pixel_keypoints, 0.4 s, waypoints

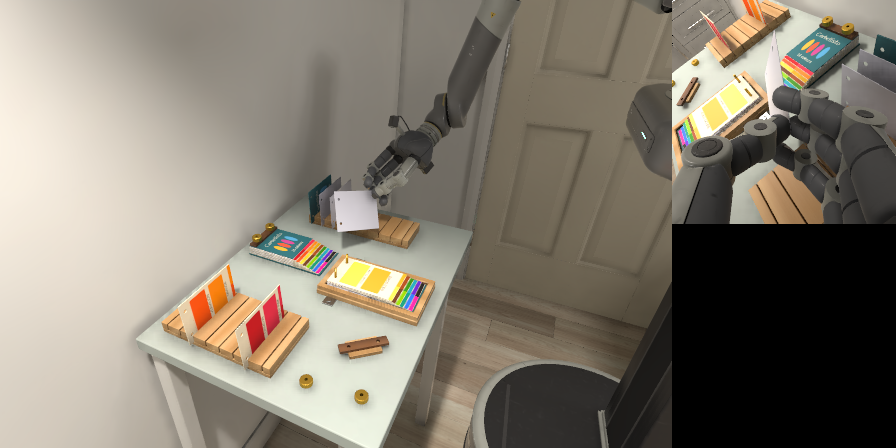R 97 -79 1018, -67 72 -18, -39 -14 91, 0, tips 0 -5 173, 30 -1 173, 0 12 178, -30 -1 174. Base. Camera 599, -1 -85 -53

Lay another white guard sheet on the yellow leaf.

R585428464549475457547477459t500513493i500500500m500482493r500501500 B500500500
